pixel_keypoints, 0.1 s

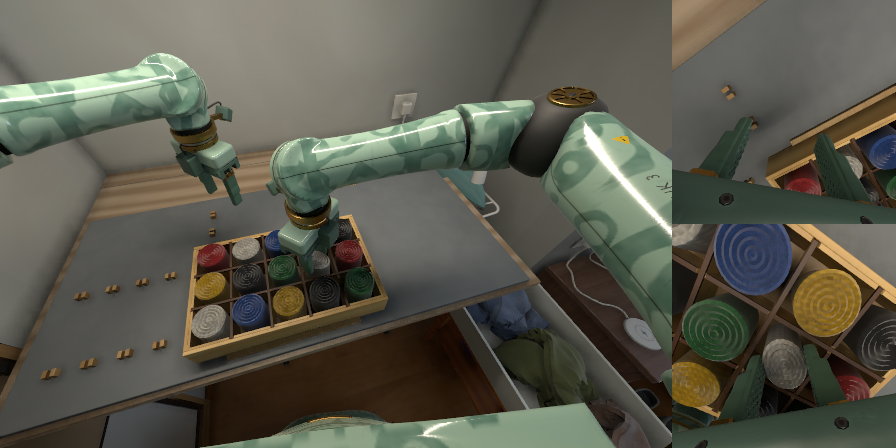R -41 65 484, 1 65 76, 49 -66 57, 39. L -239 -66 529, 0 65 76, 87 38 -31, 63. Base. Camera 491, 0 -65 -76

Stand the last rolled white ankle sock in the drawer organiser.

R473486502466573487489526515 L364377500 B500500500
